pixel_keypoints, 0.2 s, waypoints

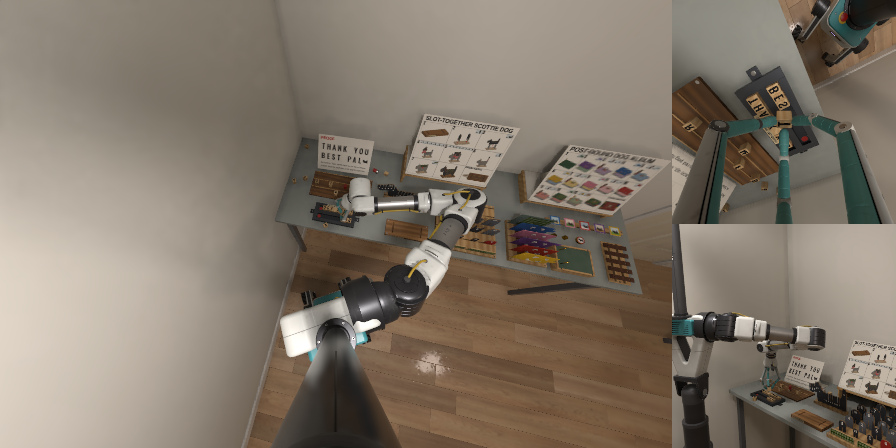R 33 -56 1141, -20 26 94, -92 27 -27, 18, tips 0 -18 199, 16 10 200, -8 5 197. Base. Camera 1144, 0 -36 -93

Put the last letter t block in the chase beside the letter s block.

R509473524502483518499486519t500505499i493492497m500500500 B500500500
